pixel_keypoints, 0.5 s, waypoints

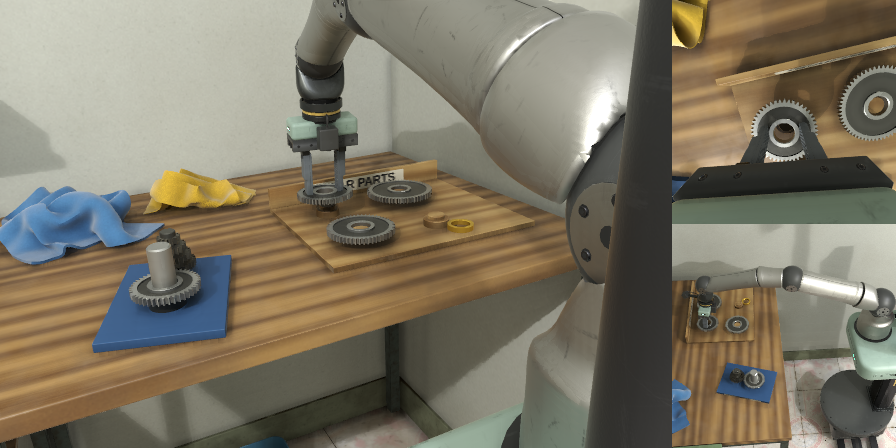R -21 -68 1006, 2 90 45, 96 -15 24, 43. Base. Camera 357, -5 -93 -35

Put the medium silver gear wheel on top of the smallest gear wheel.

R427317352416438355445430363
